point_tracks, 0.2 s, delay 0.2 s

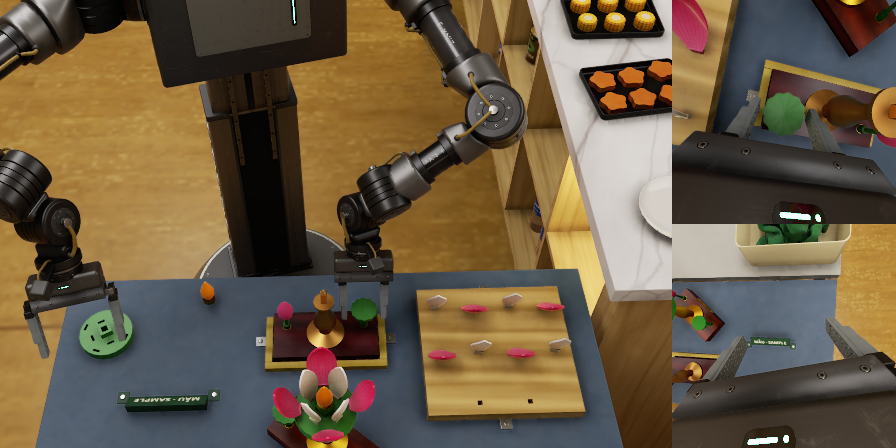R -405 186 1301, 14 92 37, -97 21 -14, 110. L 54 169 1576, 2 93 36, -100 2 0, 64. Base. Camera 1382, -2 -63 -78
0: (61.8, 272.2, 1.257)
1: (122.6, 330.4, 1.310)
2: (40.2, 348.9, 1.292)
10: (362.1, 253.5, 1.532)
11: (341.0, 311.1, 1.575)
12: (384.3, 310.0, 1.576)
base: (0.000, 0.000, 0.000)

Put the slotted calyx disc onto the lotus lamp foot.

0: (62.1, 266.9, 1.290)
1: (110.3, 326.0, 1.341)
2: (54.7, 339.9, 1.326)
10: (364.5, 241.2, 1.512)
11: (342.2, 299.7, 1.555)
12: (387.6, 298.7, 1.556)
